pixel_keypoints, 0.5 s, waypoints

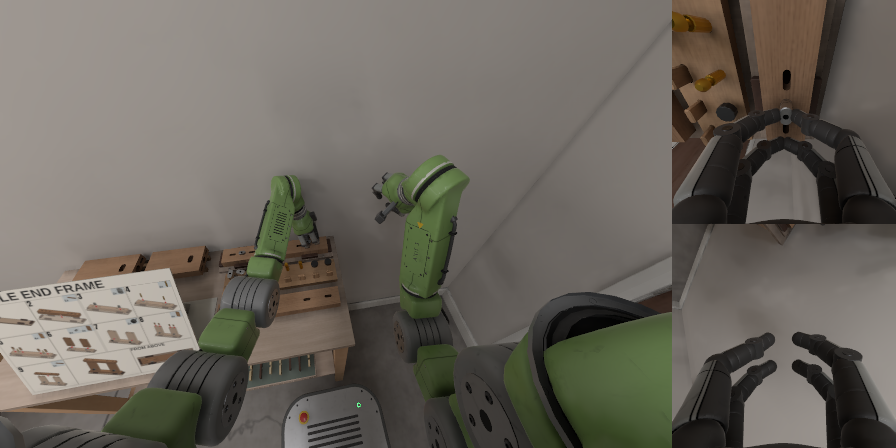R 145 -77 612, -6 -6 100, -72 -69 -9, 18, tips 18 -17 146, 18 17 146, -18 17 147, -18 -17 147. L -87 60 821, 22 62 75, -14 -74 66, 7, tips 18 13 146, 18 -10 146, -18 -4 145, -18 5 145. Base. Camera 1586, 0 -66 -75

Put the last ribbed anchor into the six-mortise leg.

R568451500558466501546447499t500501501i500500501m500500500r500500500 L465494507475518511476531502t500503500i500497500m500498500r500501500 B500500500
